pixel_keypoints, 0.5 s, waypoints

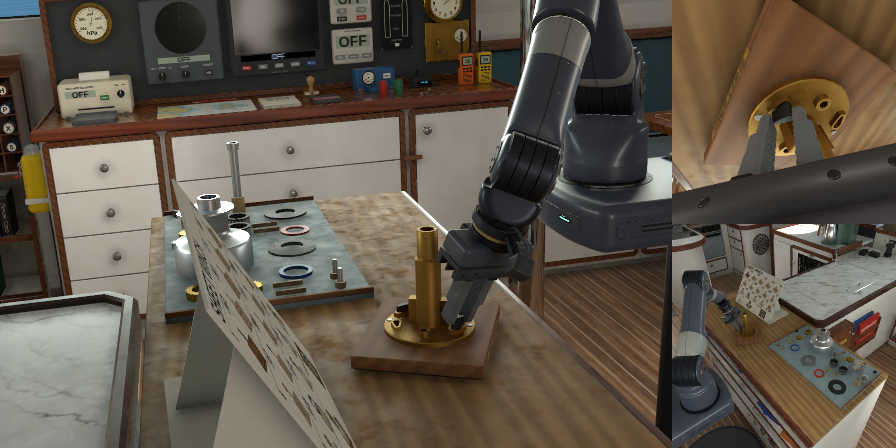R 162 115 1109, -27 82 51, -86 3 -51, 19. Base. Camera 1368, -6 -95 -30

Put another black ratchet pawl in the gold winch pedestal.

R643533485629630496609640501 B500500500
